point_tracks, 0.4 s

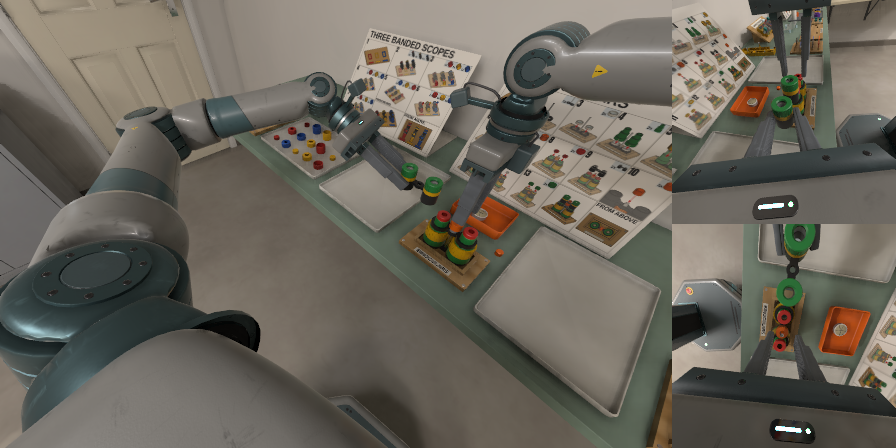R 254 -24 510, 0 67 75, 75 -49 44, 38. L 154 -102 583, 73 68 6, -53 63 -56, 33. Base. Camera 495, 0 -67 -74
0: (493.6, 158.1, 0.420)
1: (457.8, 218.0, 0.497)
2: (473.8, 203.9, 0.522)
10: (365.1, 139.4, 0.575)
11: (399.6, 183.7, 0.568)
12: (408.8, 171.0, 0.598)
base: (0.000, 0.000, 0.000)

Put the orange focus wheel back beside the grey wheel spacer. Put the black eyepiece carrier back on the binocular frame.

0: (548.3, 167.5, 0.426)
1: (504.4, 225.1, 0.503)
2: (517.9, 210.9, 0.528)
10: (402.0, 149.6, 0.510)
11: (444.3, 194.6, 0.512)
12: (447.2, 188.8, 0.524)
base: (0.000, 0.000, 0.001)
